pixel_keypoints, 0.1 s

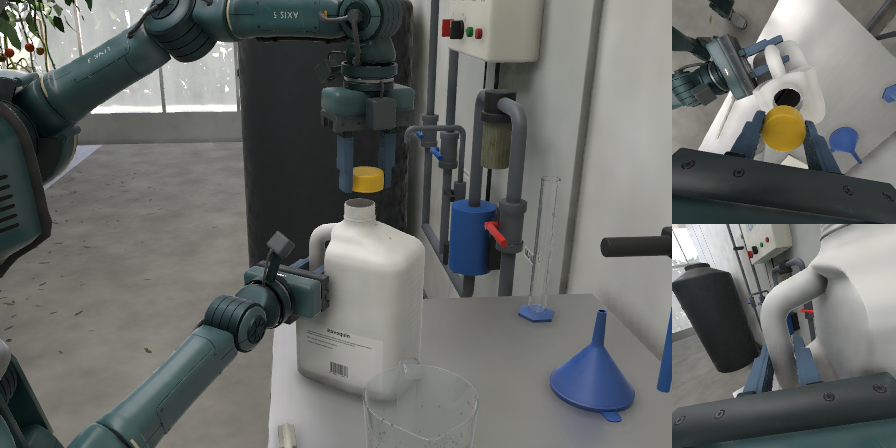R -20 60 968, 50 -30 81, 87 16 -47, 24. L 39 -58 859, -2 93 36, 90 -14 40, 46. Camera 537, 0 -94 -33

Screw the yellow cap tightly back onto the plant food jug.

R439605500479556493491560505 L531310509543438514508446515
